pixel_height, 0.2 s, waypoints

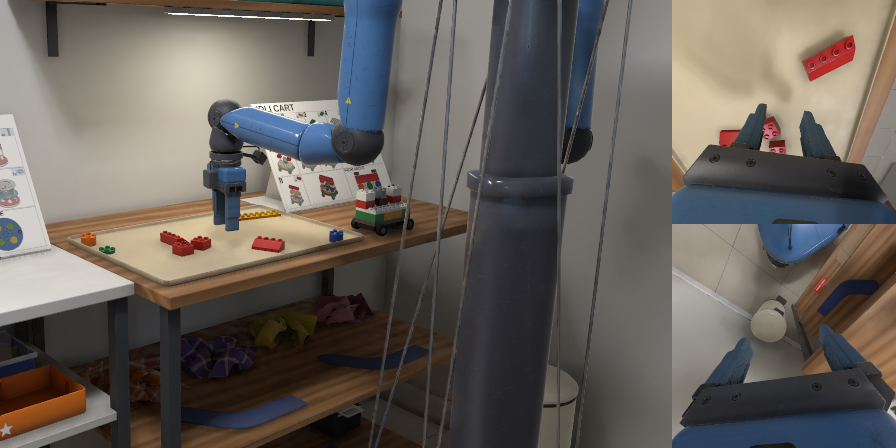R 457 372 1887, 0 100 0, -100 0 -1, 94. L -216 426 1656, 1 100 0, 54 0 -84, 48. Base. Camera 487, 1 25 97, 100 -4 0

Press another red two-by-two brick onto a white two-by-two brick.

R519187115 L201227053499482501500
